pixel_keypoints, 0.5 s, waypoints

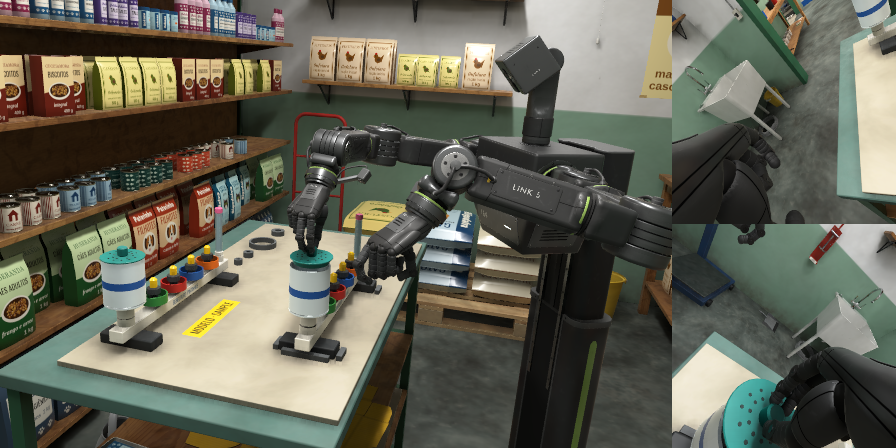R -47 41 1124, -5 96 28, -43 23 -87, 12, tips 13 26 105, 20 52 105, 5 51 105, -9 36 47, -18 35 43. L 75 93 903, -5 96 28, 91 -7 41, 28, tips 13 -11 90, 13 -68 92, 5 -37 62, -9 -34 55, -18 -33 50. Base. Camera 598, 5 -96 -28

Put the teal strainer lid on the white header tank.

R477443501477531496472536506t500510497i499494498m500497499r501499501l500499501 L553475501562584502533589500t500500501i500500500m500500500r500500500l500500499 B500500500
